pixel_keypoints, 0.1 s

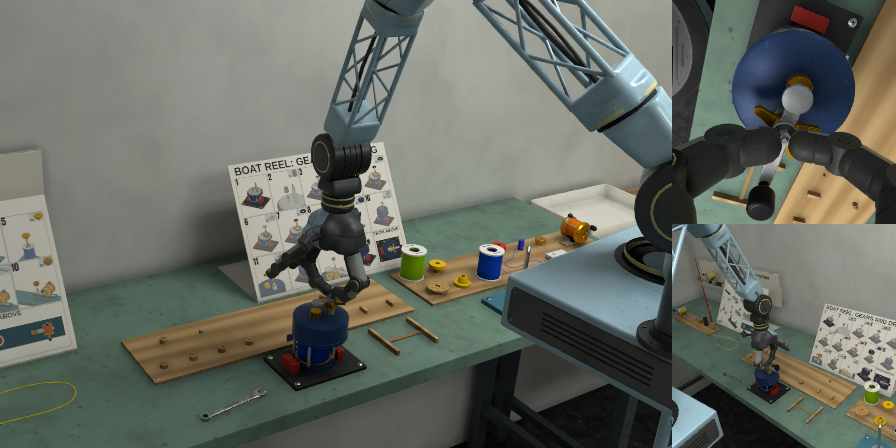R -9 132 1673, -6 92 39, -77 -29 56, 4, tips 0 -14 158, 30 124 157, 0 13 160, -30 124 157. Base. Camera 926, 7 -91 -40

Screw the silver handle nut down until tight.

R498518500496608499493601500t500503498i500494505m500495498r500496504 B500500500
